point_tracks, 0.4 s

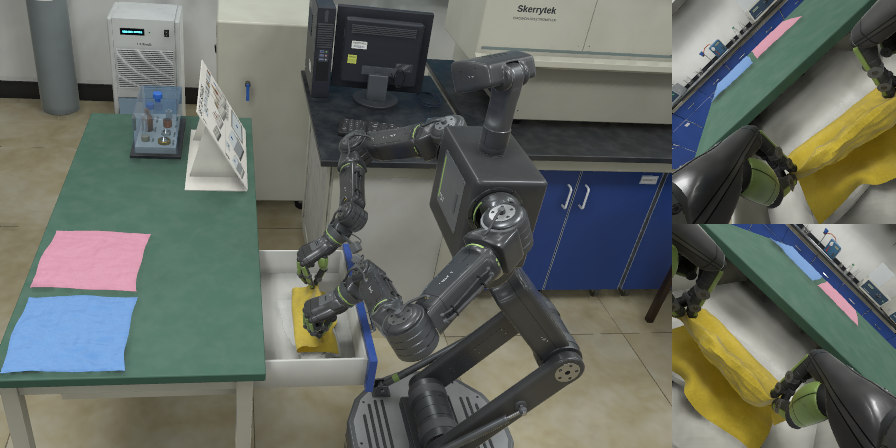R -69 161 1880, -8 84 54, -96 8 -27, 0, tips 15 35 124, 25 45 124, 6 45 124, -10 43 56, -22 42 51. L -48 268 1720, -10 83 55, 99 8 7, 0, tips 18 -34 123, 25 -46 124, 5 -40 122, -10 -43 56, -22 -42 51. Base. Camera 1918, 9 -83 -55
0: (312.5, 246.0, 1.814)
1: (313.3, 281.7, 1.882)
2: (306.2, 282.4, 1.877)
3: (0.015, 0.035, 0.124)
4: (0.025, 0.045, 0.124)
5: (0.006, 0.045, 0.124)
6: (-0.010, 0.043, 0.056)
7: (-0.022, 0.042, 0.051)
10: (319.9, 293.6, 1.654)
11: (319.5, 331.1, 1.720)
12: (311.5, 330.5, 1.719)
13: (0.018, -0.034, 0.123)
14: (0.025, -0.046, 0.124)
15: (0.005, -0.040, 0.122)
16: (-0.010, -0.043, 0.056)
17: (-0.022, -0.042, 0.051)
base: (0.000, 0.000, 0.000)

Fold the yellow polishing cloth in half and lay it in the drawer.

0: (316.5, 249.0, 1.822)
1: (317.0, 284.2, 1.891)
2: (309.9, 285.0, 1.885)
3: (0.018, 0.064, 0.111)
4: (0.019, 0.034, 0.119)
5: (0.004, 0.033, 0.117)
10: (324.3, 296.5, 1.662)
11: (324.2, 333.6, 1.729)
12: (316.2, 333.1, 1.728)
13: (0.018, -0.058, 0.113)
14: (0.019, -0.034, 0.119)
15: (0.004, -0.034, 0.118)
16: (-0.010, -0.042, 0.056)
17: (-0.021, -0.041, 0.052)
